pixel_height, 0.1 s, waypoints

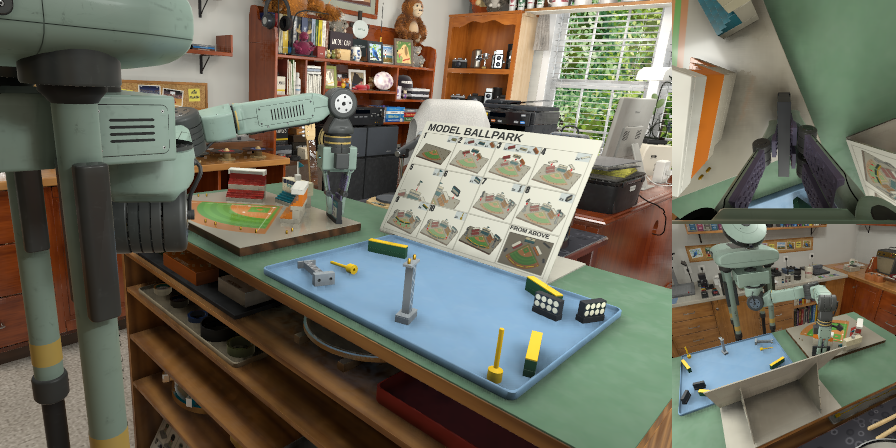R 11 293 1186, 0 100 0, 96 0 29, 11. Base. Camera 349, 1 27 96, 100 -5 0

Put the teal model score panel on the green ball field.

R333206054500500500517 B500500500
